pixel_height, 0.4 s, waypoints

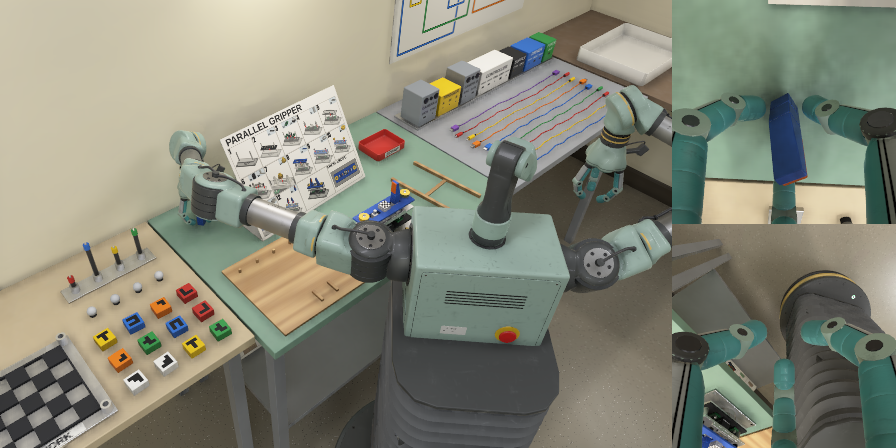R 646 881 1095, 0 100 0, -30 0 -95, 31, tips 0 -24 146, 20 12 147, -20 12 147. L -355 1102 1225, 0 100 0, 97 0 -23, 34, tips 0 25 147, 21 -12 146, -22 -13 146. Base. Camera 1130, 2 67 74, 100 -3 0

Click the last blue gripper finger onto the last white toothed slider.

R591191249498500501499t500500500i499499500m500500500 L199215027500500500492t500495500i497502500m504502500 B500500499
